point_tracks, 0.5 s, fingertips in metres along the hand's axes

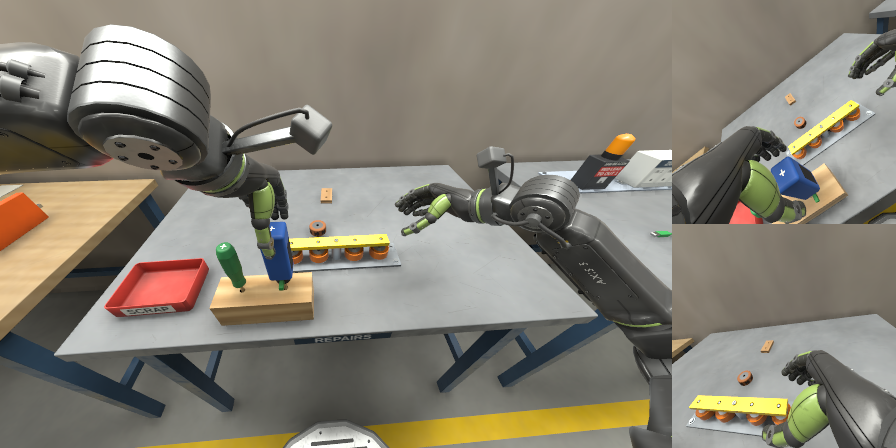R 148 -16 485, -74 46 49, 9 -65 75, 73, tips 15 3 124, 21 90 125, 4 91 125, -12 91 122, -28 92 108. L -95 8 351, 6 77 63, 2 63 -78, 73, tips 15 -3 125, 21 -91 125, 4 -91 126, -13 -92 122, -27 -92 108. Base. Head -4 41. Camera 461, 0 -76 -65
0: (459.4, 185.7, 0.427)
1: (406.6, 230.2, 0.450)
2: (400.5, 203.1, 0.520)
3 thumb: (0.015, 0.003, 0.124)
4 index: (0.021, 0.090, 0.125)
5 middle: (0.004, 0.091, 0.125)
6 ring: (-0.012, 0.091, 0.122)
7 little: (-0.028, 0.092, 0.108)
10: (251.1, 154.1, 0.275)
11: (267.5, 249.8, 0.314)
12: (279.3, 210.8, 0.387)
13 thumb: (0.015, -0.003, 0.125)
14 index: (0.021, -0.091, 0.125)
15 middle: (0.004, -0.091, 0.126)
16 ring: (-0.013, -0.092, 0.122)
17 little: (-0.027, -0.092, 0.108)
base: (0.000, 0.000, 0.000)
head: (-0.068, 0.708)

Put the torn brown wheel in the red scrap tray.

6 ring: (-0.012, 0.091, 0.121)
10: (243.7, 126.4, 0.253)
11: (262.3, 233.1, 0.292)
12: (275.9, 194.9, 0.365)
13 thumb: (0.015, -0.002, 0.124)
16 ring: (-0.012, -0.091, 0.121)
17 little: (-0.027, -0.091, 0.108)
